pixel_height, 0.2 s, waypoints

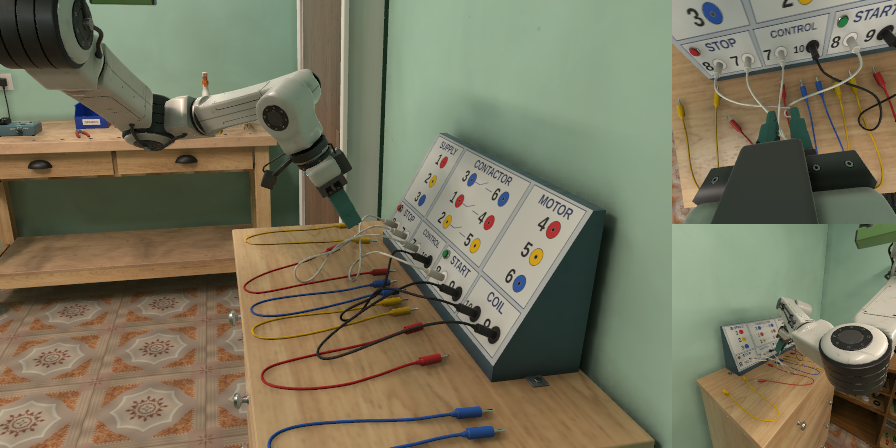R 27 330 974, 49 86 11, 22 0 -97, 20. Base. Camera 451, 0 33 94, 100 -1 0

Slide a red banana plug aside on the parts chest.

R350217118500500500500 B500500500
